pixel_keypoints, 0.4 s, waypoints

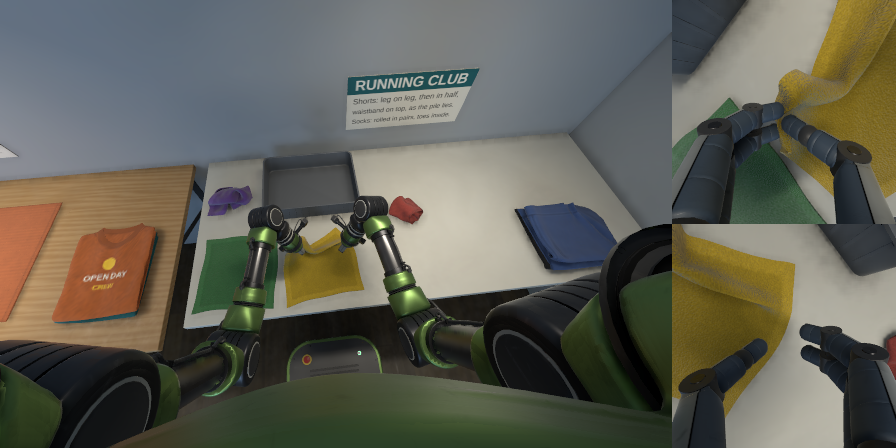R 48 53 935, -4 17 98, 58 -80 16, 31, tips 0 -25 145, 12 23 147, -12 23 147. L -150 74 937, -4 18 98, 74 66 -9, 0, tips 0 6 141, 12 -8 144, -12 -9 144. Base. Camera 1740, 0 -48 -87

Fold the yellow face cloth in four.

R515499525507523515516502523t500494500i500507500m500507500 L453509537460525528456520530t500479487i500520490m500519490 B500500500
